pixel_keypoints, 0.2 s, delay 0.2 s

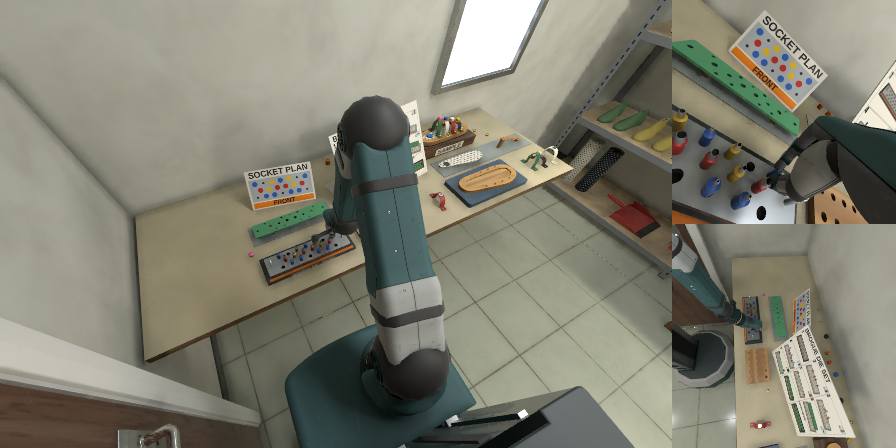R -18 30 958, -1 60 80, -24 -78 58, 1, tips 15 34 124, 16 56 126, 6 44 63. Base. Head -23 52. Camera 1621, 0 -62 -79

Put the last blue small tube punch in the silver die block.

R494479500495517497493506503t500497500i500503500m500500500 B500500500 E501500
